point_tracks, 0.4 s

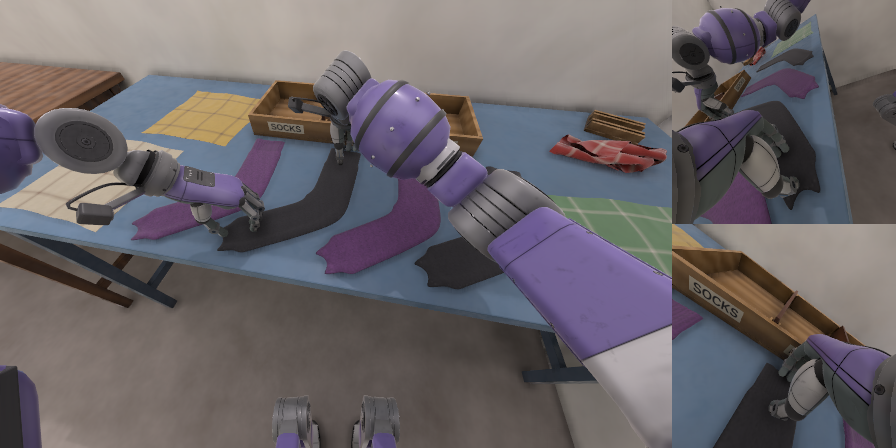R 16 -180 563, 0 59 81, 20 -79 58, 39, tips 15 20 124, 21 74 125, 4 74 125, -13 75 122. L -188 7 428, 0 59 81, -95 26 -19, 40, tips 15 -19 124, 21 -74 126, 4 -74 125, -12 -75 122. Base. Head 0 54. Camera 373, 0 -59 -81
0: (342.9, 102.7, 0.466)
1: (339.1, 158.9, 0.546)
2: (343.5, 144.7, 0.580)
3: (0.015, 0.020, 0.124)
4: (0.021, 0.074, 0.125)
5: (0.004, 0.074, 0.125)
6: (-0.013, 0.075, 0.122)
10: (208.2, 179.8, 0.331)
11: (220.5, 230.6, 0.423)
12: (252.8, 222.5, 0.434)
13: (0.015, -0.019, 0.124)
14: (0.021, -0.074, 0.126)
15: (0.004, -0.074, 0.125)
16: (-0.012, -0.075, 0.122)
base: (0.000, 0.000, 0.000)
head: (-0.001, 0.943)

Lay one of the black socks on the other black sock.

0: (342.8, 105.0, 0.470)
1: (339.1, 160.5, 0.550)
2: (343.5, 146.2, 0.584)
6: (-0.013, 0.074, 0.122)
10: (209.3, 181.7, 0.334)
11: (221.2, 231.8, 0.426)
12: (253.5, 223.6, 0.437)
14: (0.021, -0.075, 0.125)
16: (-0.012, -0.074, 0.122)
head: (-0.002, 0.942)
